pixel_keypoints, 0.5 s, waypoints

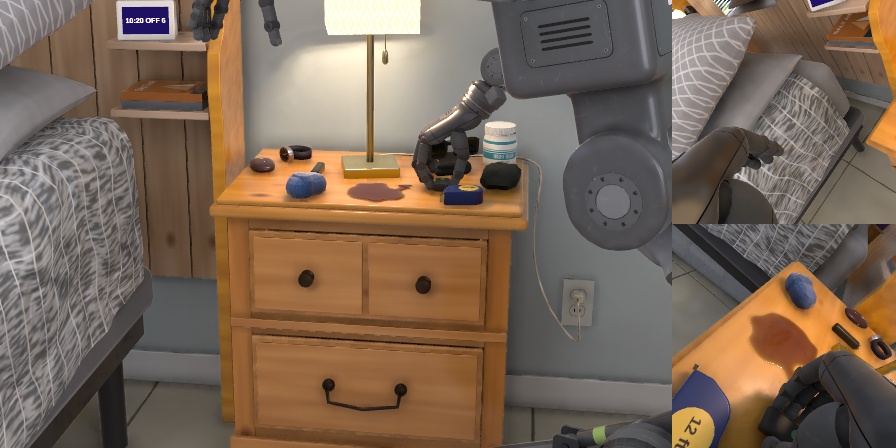R 183 -74 1956, 0 95 31, -100 -2 9, 24, tips 15 26 124, 21 66 125, 4 64 126, -12 66 121, -28 62 109. L -137 -276 1637, 1 95 31, 85 16 -51, 96, tips 15 12 123, 21 -106 124, 4 -106 125, -13 -107 122, -28 -104 102. Camera 549, 0 -95 -31

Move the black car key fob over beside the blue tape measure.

R605334500618435500589434500t500496500i500503500m500503500r500505500l500505500 L404115500438222500375213500
